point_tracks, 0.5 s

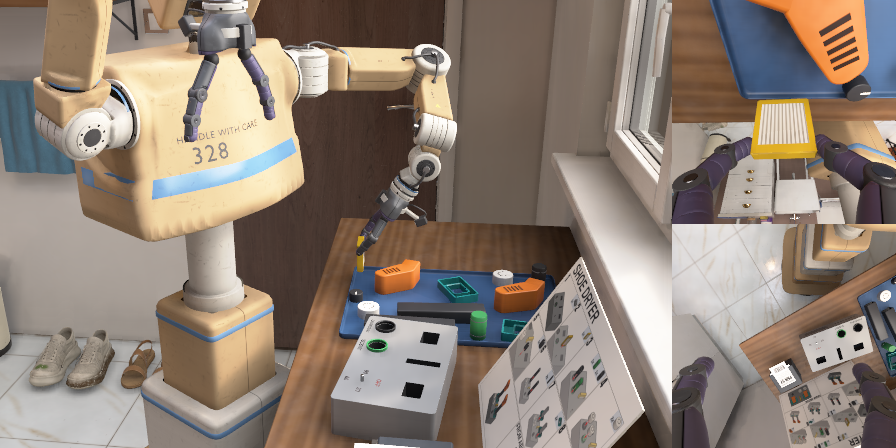R -145 -144 1058, 1 93 38, 64 -29 71, 126, tips 0 -74 146, 0 74 147. L 59 44 1724, -56 75 36, -8 38 -92, 51, tips 0 34 146, 0 -34 146. Base. Camera 1626, -1 -93 -38
0: (225.8, 31.5, 1.013)
1: (190.5, 130.3, 1.007)
2: (268.0, 109.6, 1.110)
3: (0.000, -0.074, 0.146)
4: (0.000, 0.074, 0.147)
10: (392.0, 202.3, 1.681)
11: (360.3, 248.9, 1.691)
12: (361.9, 236.4, 1.757)
13: (0.000, 0.034, 0.146)
14: (0.000, -0.034, 0.146)
base: (0.000, 0.000, 0.000)

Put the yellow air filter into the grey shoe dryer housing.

0: (225.6, 31.8, 1.012)
1: (190.5, 130.8, 1.006)
2: (268.1, 109.8, 1.109)
10: (402.5, 190.4, 1.572)
11: (378.4, 244.9, 1.574)
12: (370.2, 234.3, 1.624)
13: (0.000, 0.004, 0.135)
14: (0.000, 0.010, 0.128)
